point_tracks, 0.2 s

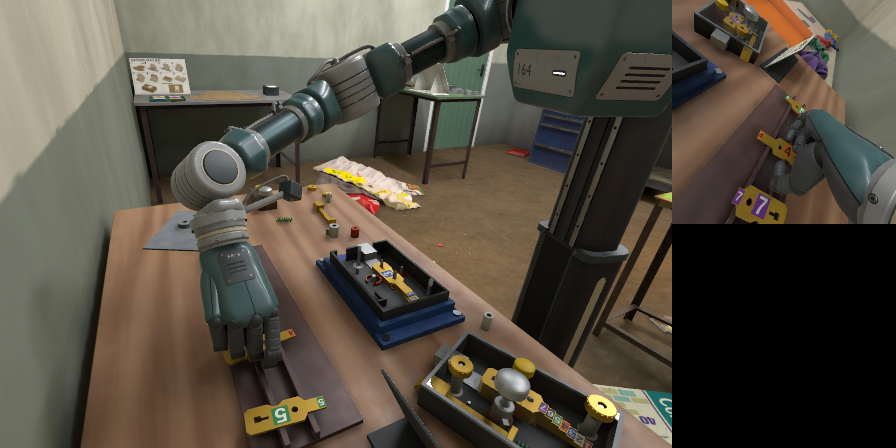R -99 157 454, -4 89 45, 50 41 -76, 21, tips 17 21 106, 17 72 108, 6 43 74, -10 40 66, -22 39 60. Base. Camera 361, 4 -89 -45
0: (250.6, 268.3, 0.400)
1: (251.2, 337.4, 0.469)
2: (262.1, 359.5, 0.438)
3: (0.017, 0.021, 0.106)
4: (0.017, 0.072, 0.108)
5: (0.006, 0.043, 0.074)
6: (-0.010, 0.040, 0.066)
7: (-0.022, 0.039, 0.060)
base: (0.000, 0.000, 0.000)

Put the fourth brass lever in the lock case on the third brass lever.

0: (250.5, 268.3, 0.400)
1: (251.8, 339.2, 0.467)
2: (261.0, 357.7, 0.440)
3: (0.017, 0.026, 0.106)
4: (0.018, 0.067, 0.108)
5: (0.006, 0.044, 0.074)
6: (-0.010, 0.040, 0.065)
7: (-0.021, 0.039, 0.060)
